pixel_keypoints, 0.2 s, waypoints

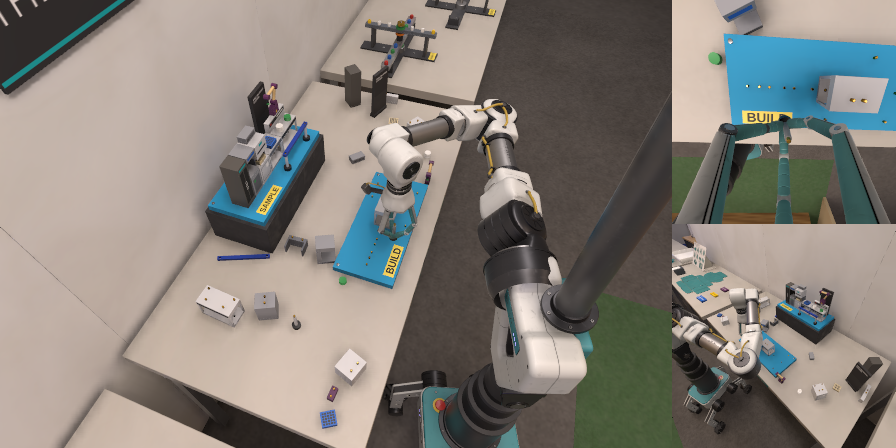R 163 28 1203, 6 58 81, 75 -57 35, 2, tips 0 -6 198, 10 5 199, -4 2 199. Base. Camera 1084, -3 -60 -80

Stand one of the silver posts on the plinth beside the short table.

R572452565564495561575485562t500516494i476485487m523492489 B500500500
